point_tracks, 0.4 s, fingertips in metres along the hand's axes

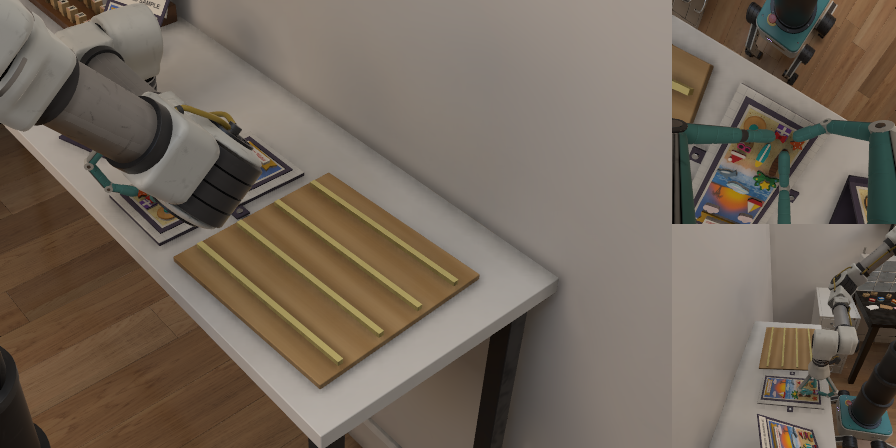R -287 -31 1453, -4 75 66, -64 -53 56, 26, tips 0 -19 168, 17 10 168, -16 10 167. Base. Camera 925, 0 -76 -65
0: (140.6, 139.6, 1.374)
1: (156.1, 210.6, 1.441)
2: (140.5, 195.3, 1.466)
3 thumb: (0.000, -0.019, 0.168)
4 index: (0.017, 0.010, 0.168)
5 middle: (-0.016, 0.010, 0.167)
base: (0.000, 0.000, 0.000)

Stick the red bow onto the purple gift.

0: (138.1, 141.0, 1.383)
1: (150.4, 211.1, 1.451)
2: (134.7, 194.8, 1.476)
4 index: (0.017, 0.010, 0.167)
5 middle: (-0.016, 0.010, 0.168)
